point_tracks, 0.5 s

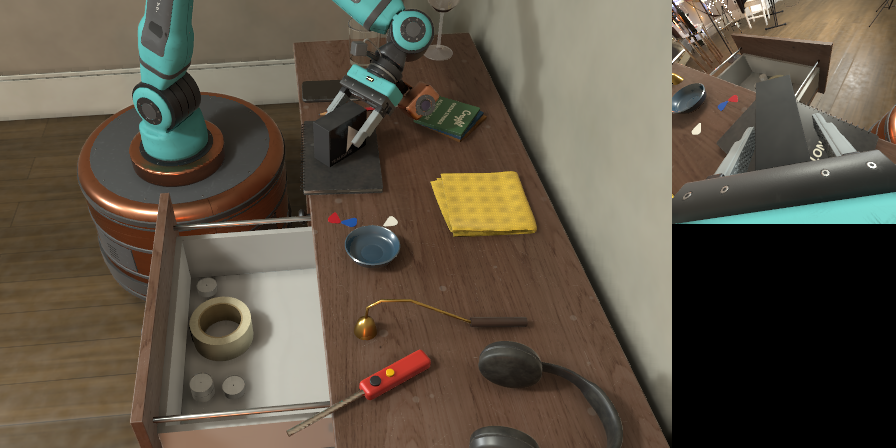R 12 -180 1307, -58 81 -1, -70 -49 52, 75. Camera 1064, -1 -72 -69
0: (377.7, 78.5, 1.309)
1: (359.3, 139.9, 1.282)
2: (324.3, 119.1, 1.332)

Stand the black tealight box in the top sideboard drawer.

0: (376.0, 80.8, 1.310)
1: (351.6, 138.6, 1.292)
2: (328.3, 124.8, 1.325)
